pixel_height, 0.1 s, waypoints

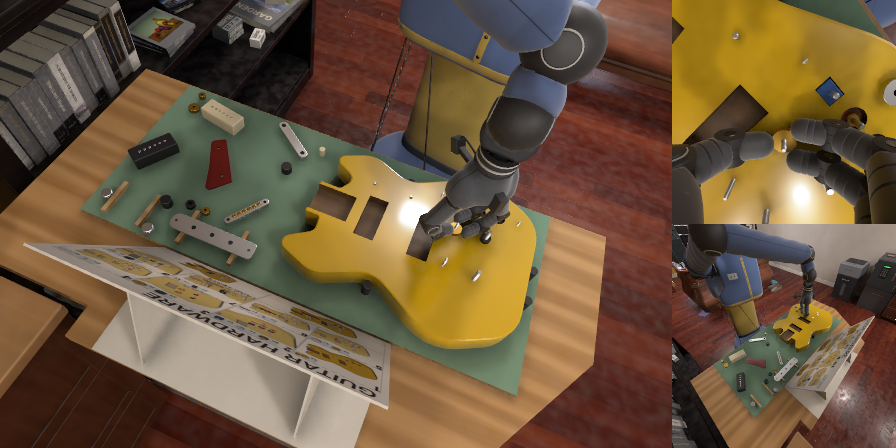R 257 657 405, -1 100 0, 93 1 35, 12, tips 0 -20 159, 15 15 161, -15 13 161. Base. Camera 716, 6 85 52, 100 -8 0

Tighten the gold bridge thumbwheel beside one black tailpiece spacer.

R454227062500437499507t500496500i500503500m500504500 B500500500
